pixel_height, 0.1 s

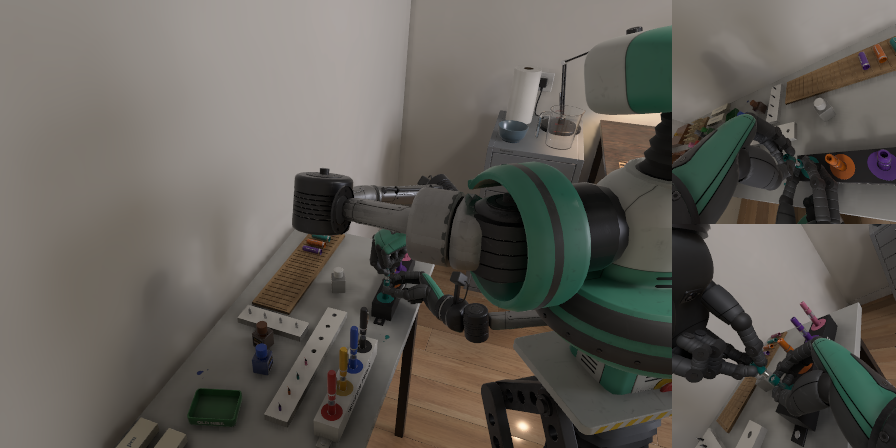R 122 766 934, -95 21 22, 23 -1 97, 7, tips 15 35 124, 25 57 125, 6 57 125, -10 43 56, -22 42 51. L 119 712 934, 1 100 -1, 100 -1 7, 0, tips 16 -39 123, 24 -57 125, 6 -52 124, -10 -43 56, -22 -42 51. Base. Camera 840, 0 54 84, 100 0 0

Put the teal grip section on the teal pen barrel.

R388286074500500500493t504528488i497487494m499486493r500500500l500500500 L387268126500500500499t501487495i498508497m500504497r500500500l500500500 B500500500
